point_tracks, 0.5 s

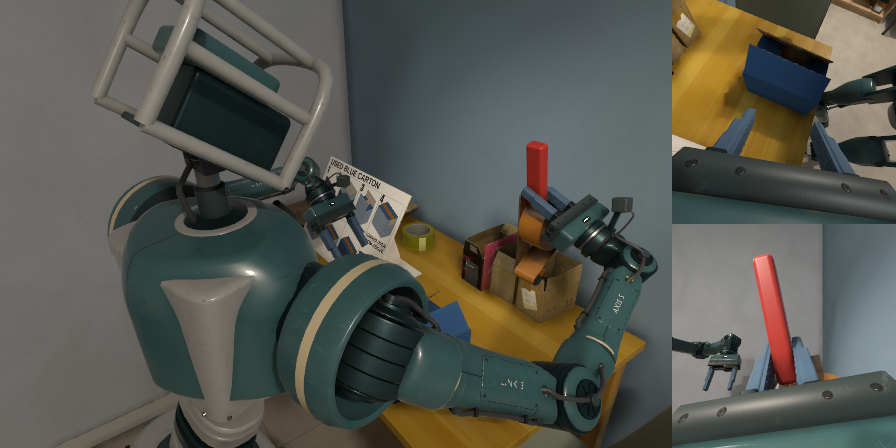R 380 -65 855, -58 -67 46, 81 -48 33, 22. L 33 55 1021, 50 86 -12, -75 36 -55, 70. Base. Camera 756, -7 -88 -46
0: (585.4, 231.3, 0.800)
1: (525.5, 194.0, 0.848)
2: (540.0, 184.1, 0.862)
10: (323.5, 202.3, 1.035)
11: (334.5, 254.8, 0.996)
12: (363.4, 239.4, 1.046)
base: (0.000, 0.000, 0.000)

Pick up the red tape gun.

0: (584.2, 230.1, 0.799)
1: (528.0, 190.4, 0.851)
2: (535.0, 185.5, 0.858)
10: (322.5, 202.2, 1.035)
11: (333.6, 254.6, 0.996)
12: (362.6, 239.2, 1.046)
base: (-0.045, 0.060, -0.033)
